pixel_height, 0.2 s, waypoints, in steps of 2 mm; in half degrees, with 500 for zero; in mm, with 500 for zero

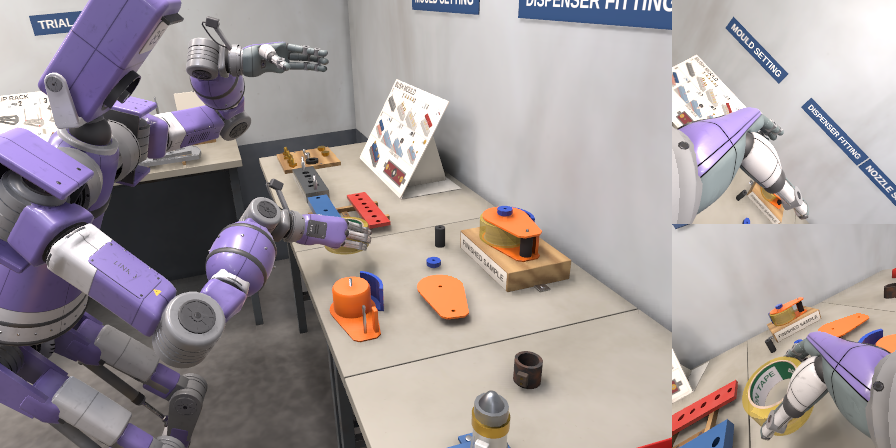R -23 513 1061, 32 56 76, 92 0 -39, 94, tips 14 -9 124, 22 101 126, 4 99 125, -12 96 122. L -77 146 1128, 77 17 -61, -62 2 -78, 96, tips 15 12 123, 21 -106 124, 4 -106 125, -13 -107 122. Camera 1390, -3 42 91, 100 8 0

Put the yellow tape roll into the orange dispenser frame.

R342222457500510500485t502537503i499475503m501488500r500499500 L303060622
